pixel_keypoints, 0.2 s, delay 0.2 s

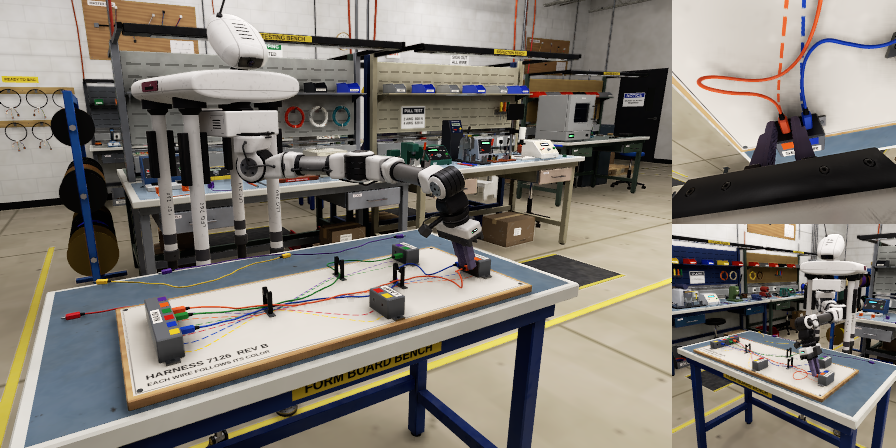R 331 97 1116, 32 87 38, -47 -20 86, 21. Base. Camera 437, -1 -97 -25

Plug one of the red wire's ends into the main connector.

R611453480628521480615515481 B500500500
